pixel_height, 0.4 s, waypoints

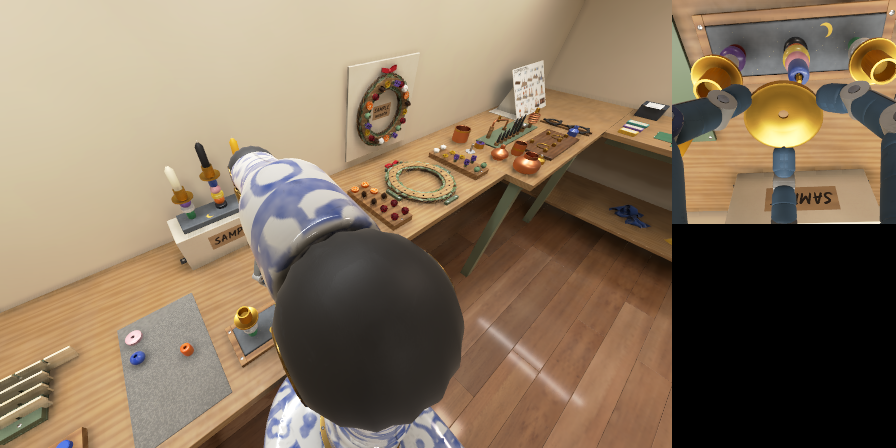R -126 469 351, 0 100 1, -100 0 -5, 51, tips 0 -33 146, 29 16 146, -29 17 146. Base. Camera 682, 0 69 72, 100 0 0

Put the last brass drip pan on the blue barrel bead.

R270267217499492501485t500507498i493495498m508495498 B500500500
